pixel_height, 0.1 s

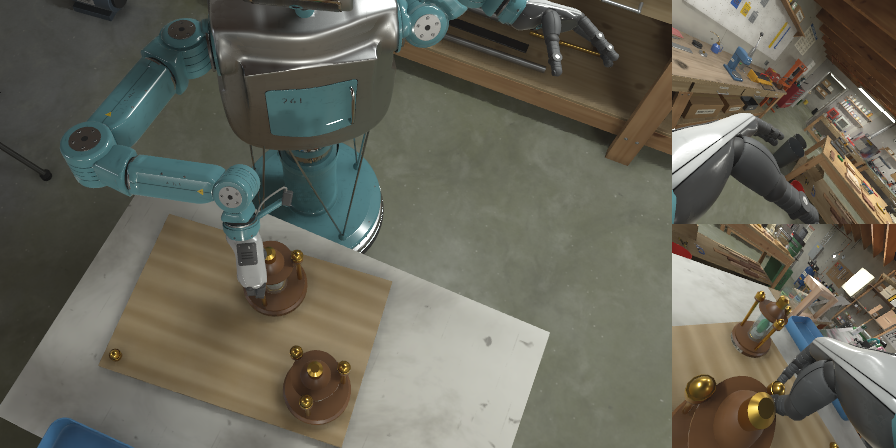R -141 1268 454, 0 100 0, 9 0 -100, 10, tips 15 28 124, 16 63 125, 7 45 63. L 410 937 720, 37 15 -92, -89 -23 -40, 96, tips 15 12 123, 21 -106 124, 4 -106 125. Camera 1437, 0 91 42, 100 0 0

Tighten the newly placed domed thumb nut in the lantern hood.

R258283169500498500501t500499500i500502500m500500500 L583062499
